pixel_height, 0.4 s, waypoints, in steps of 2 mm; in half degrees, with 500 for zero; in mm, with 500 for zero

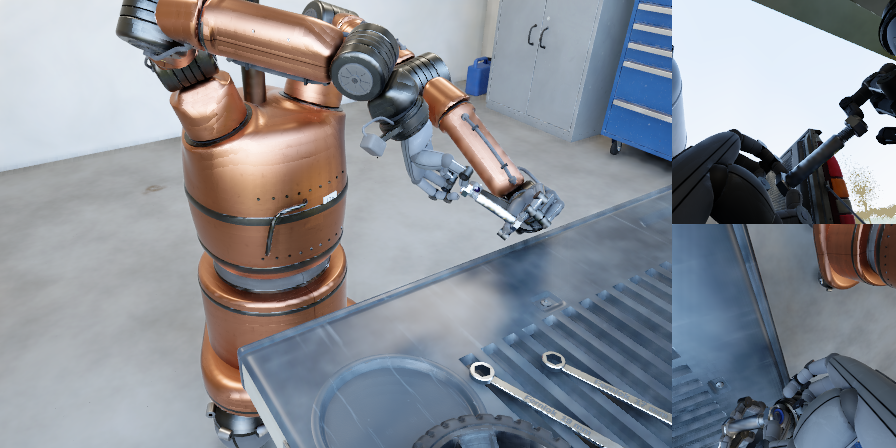R 168 343 639, 83 42 -38, -13 79 60, 16, tips 14 19 90, 14 59 91, 5 37 62, -8 34 55. L 228 372 600, -59 10 -80, -37 85 38, 7, tips 15 -25 90, 15 -52 91, 5 -38 52, -8 -36 47. Camera 1326, 0 52 85, 100 1 0

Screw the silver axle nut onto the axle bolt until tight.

R458189492418460536499t500500500i500500500r500500499 L514225477500500500493t502491497i501507496m500500500r500500500
